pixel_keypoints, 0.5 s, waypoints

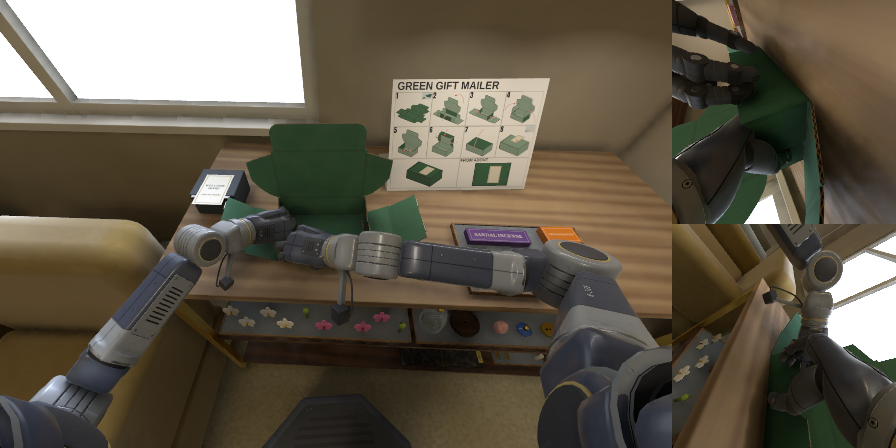R -78 79 596, -15 24 96, -95 -30 -8, 51, tips 15 14 124, 24 79 126, 6 81 126, -10 40 66, -21 39 60. L -144 -8 689, -5 -32 95, -100 -6 -7, 0, tips 13 -42 124, 24 -55 125, 5 -52 124, -10 -43 56, -22 -42 51. Base. Head -3 50. Camera 557, 0 -64 -77

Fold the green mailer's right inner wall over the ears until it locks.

R525516415518552420490535413t500499500i500500500m500499499r500500500l500500499 L437528513440499509451501510t509458472i495523489m499518488r500500500l501500500 B500500500
